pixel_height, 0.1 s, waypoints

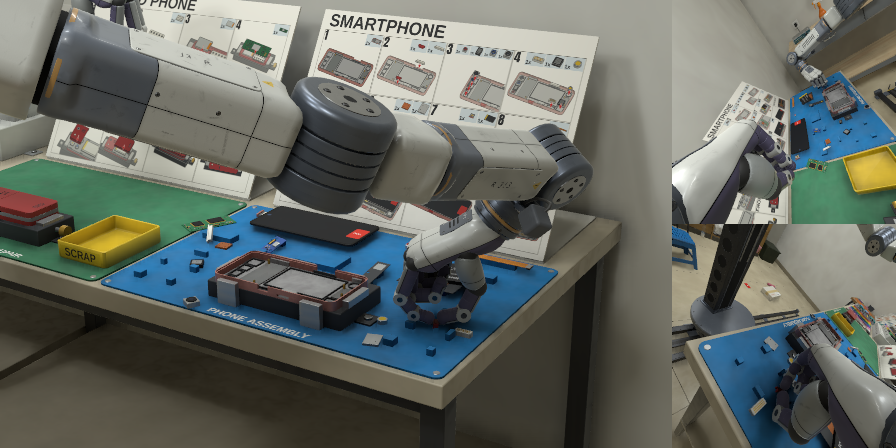R 101 562 1139, -9 100 1, -99 -9 9, 0, tips 18 36 106, 19 53 108, 6 43 70, -10 40 62, -21 40 56. L -302 334 1494, 17 98 -11, -94 20 29, 0, tips 14 -39 123, 21 -48 125, 4 -49 124, -12 -51 122, -28 -53 110. Base. Camera 561, 0 36 93, 100 1 0

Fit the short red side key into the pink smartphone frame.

R432320003500500500500t501505498i500496498m500500495r500500497l500501496 L115060227t500497499i501498500m500500500r500500500l500500500 B500500500
